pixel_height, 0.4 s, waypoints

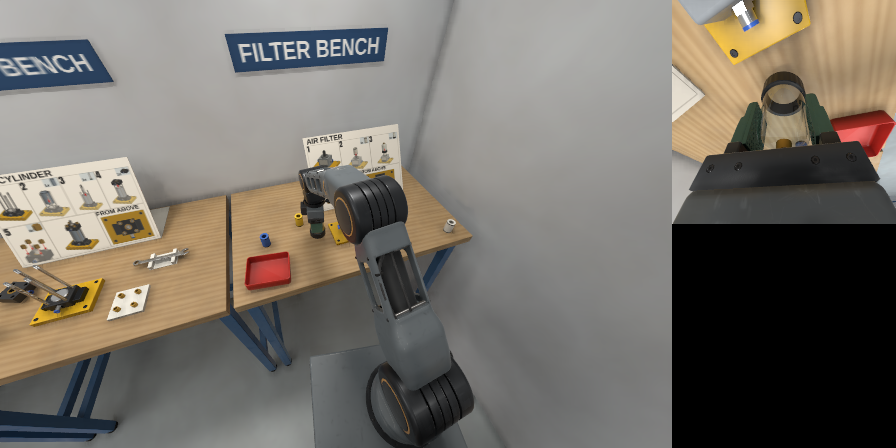R -69 576 560, 0 100 0, 10 0 -100, 50. Camera 659, 0 72 69, 100 0 0

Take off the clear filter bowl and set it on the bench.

R316228051500506500490
